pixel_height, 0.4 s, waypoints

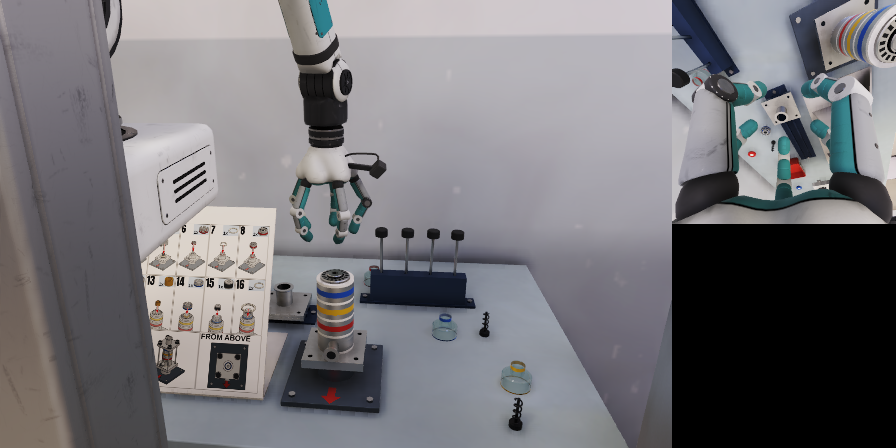R -17 309 851, 0 100 1, -99 0 -10, 74, tips 0 -45 147, 43 -14 146, 26 36 146, -26 36 147, -42 -14 146. Base. Camera 520, 0 34 94, 100 1 0

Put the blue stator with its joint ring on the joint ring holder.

R337235233499500500501t500501500i500500500m500500500r500501500l500500500
